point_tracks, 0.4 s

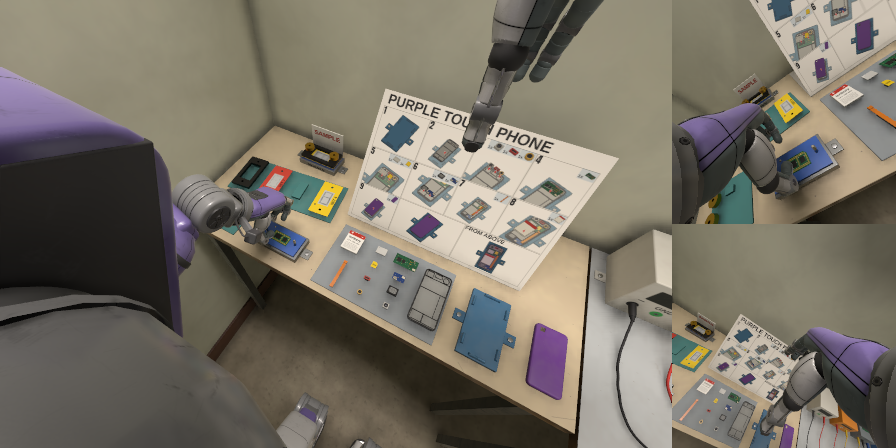R 134 -109 242, 0 56 83, 50 -72 48, 96, tips 15 -12 123, 21 106 124, 4 106 125, -13 107 122. L -131 9 641, 3 56 83, -49 73 -48, 19, tips 17 -23 107, 17 -71 108, 6 -43 74, -10 -40 66. Base. Head 30 56. Camera 599, 0 -56 -83
0: (603.3, -129.8, 0.142)
1: (475.0, 133.5, 0.214)
2: (507.3, 63.5, 0.270)
3: (0.015, -0.012, 0.123)
4: (0.021, 0.106, 0.124)
5: (0.004, 0.106, 0.125)
6: (-0.013, 0.107, 0.122)
10: (264.3, 192.1, 0.542)
11: (271.5, 233.5, 0.631)
12: (281.8, 220.7, 0.650)
13: (0.017, -0.023, 0.107)
14: (0.017, -0.071, 0.108)
15: (0.006, -0.043, 0.074)
16: (-0.010, -0.040, 0.066)
base: (0.000, 0.000, 0.000)
head: (0.522, 0.982)

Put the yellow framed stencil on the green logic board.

0: (603.2, -129.6, 0.142)
1: (474.9, 133.5, 0.214)
2: (507.3, 63.5, 0.270)
10: (263.2, 188.3, 0.534)
11: (270.5, 231.2, 0.623)
12: (281.0, 218.1, 0.643)
head: (0.522, 0.980)
